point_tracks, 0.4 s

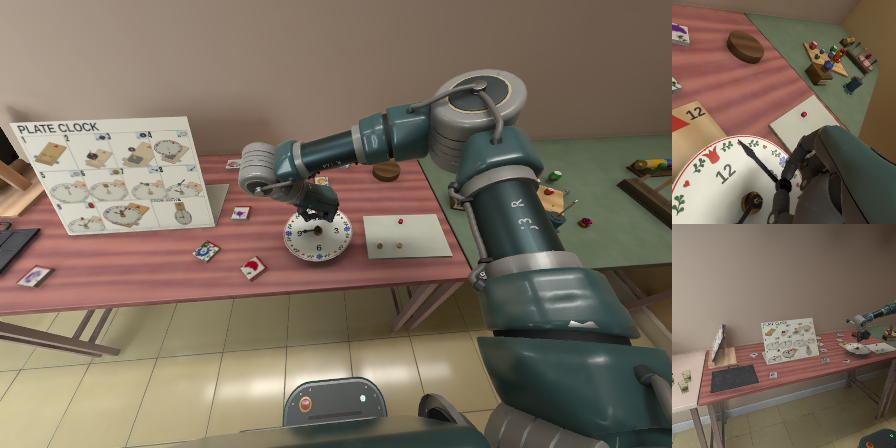R -40 -15 576, -1 61 79, 93 -29 24, 4, tips 18 33 106, 19 59 108, 7 45 63, -10 42 56, -22 41 51. Base. Head -5 52. Camera 542, 0 -62 -79
0: (317.0, 181.8, 0.481)
1: (315.2, 218.4, 0.573)
2: (323.9, 215.7, 0.579)
3: (0.018, 0.033, 0.106)
4: (0.019, 0.059, 0.108)
5: (0.007, 0.045, 0.063)
6: (-0.010, 0.042, 0.056)
7: (-0.022, 0.041, 0.051)
base: (0.000, 0.000, 0.000)
head: (-0.082, 0.902)

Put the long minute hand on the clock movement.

0: (312.0, 187.1, 0.494)
1: (311.6, 221.9, 0.586)
2: (319.1, 220.3, 0.590)
3: (0.018, 0.036, 0.104)
4: (0.019, 0.055, 0.106)
5: (0.007, 0.045, 0.062)
7: (-0.021, 0.041, 0.051)
